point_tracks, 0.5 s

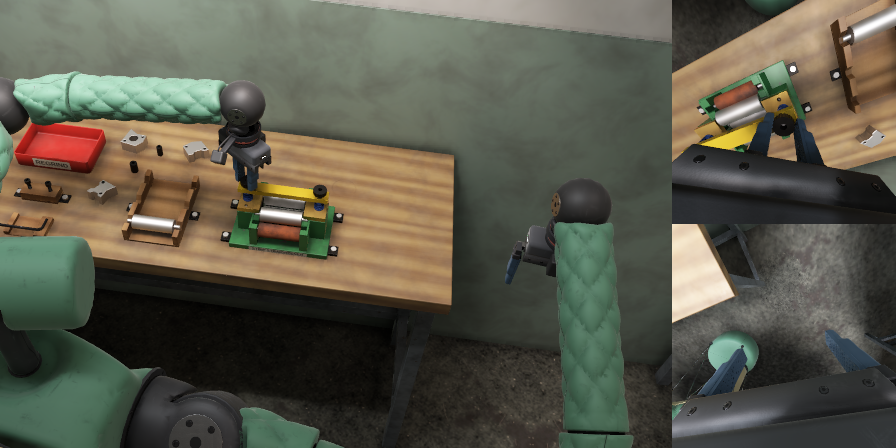R 370 107 1247, -6 65 76, 97 23 -12, 110. L -192 -94 1494, -6 65 76, -72 -55 42, 29. Base. Camera 1228, 6 -65 -76
0: (563.0, 240.6, 1.156)
1: (506.2, 274.5, 1.255)
2: (579.2, 291.9, 1.239)
10: (243.2, 137.0, 1.404)
11: (237.6, 172.9, 1.505)
12: (253.0, 184.9, 1.484)
base: (0.000, 0.000, 0.000)

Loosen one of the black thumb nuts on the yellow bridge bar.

0: (563.1, 240.6, 1.157)
1: (506.3, 274.6, 1.255)
2: (579.3, 291.9, 1.240)
10: (243.3, 136.5, 1.404)
11: (236.9, 179.9, 1.490)
12: (254.0, 176.7, 1.499)
